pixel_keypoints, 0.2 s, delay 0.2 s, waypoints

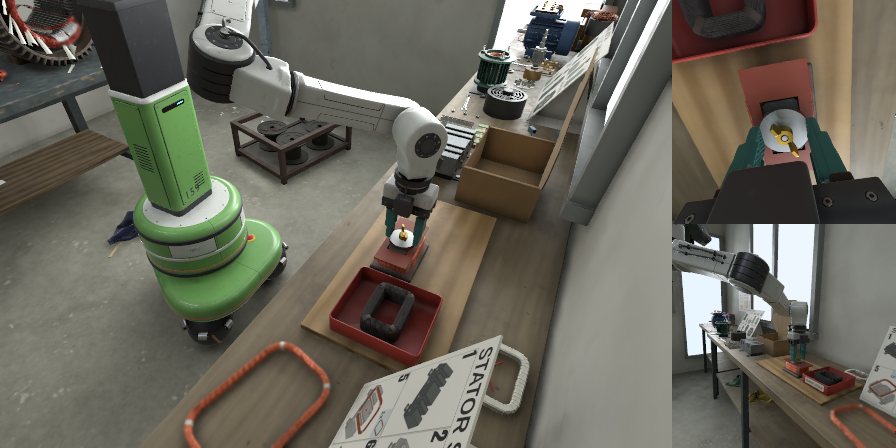R 140 19 819, -1 76 65, -88 -31 35, 48. Base. Camera 636, 1 -76 -65

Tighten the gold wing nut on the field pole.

R574442500583517506550509494 B500500500
